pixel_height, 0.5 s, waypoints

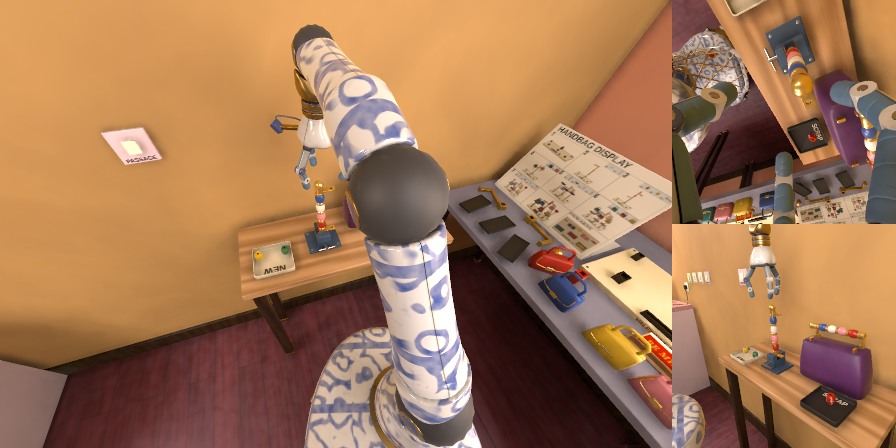R -38 372 489, 0 100 1, 60 -1 80, 87, tips 0 -52 146, 45 25 147, -44 26 146. Camera 675, 0 76 65, 100 0 0

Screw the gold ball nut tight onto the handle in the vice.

R329179325500500500501t500500500i501500500m499500500
